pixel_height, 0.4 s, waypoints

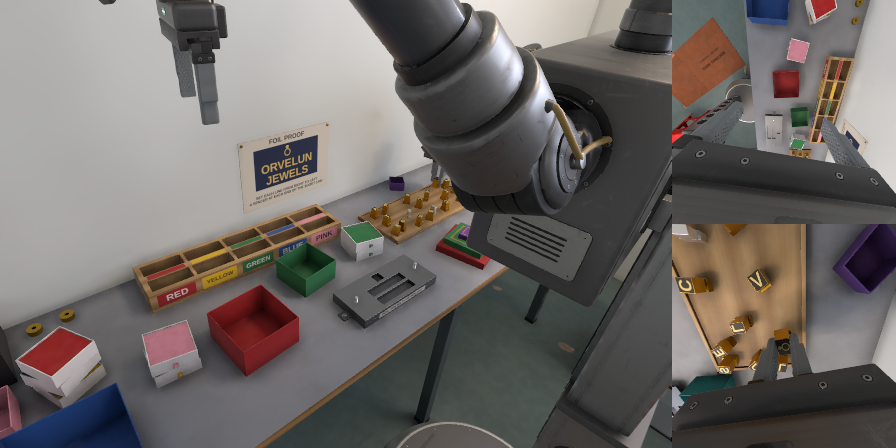R 380 650 1280, 0 100 0, -75 0 66, 17. L -177 177 553, 0 100 0, -49 0 87, 110. Base. Camera 703, 2 55 83, 100 -4 0

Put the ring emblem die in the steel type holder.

R433177088500457499483 L197099527 B500500500
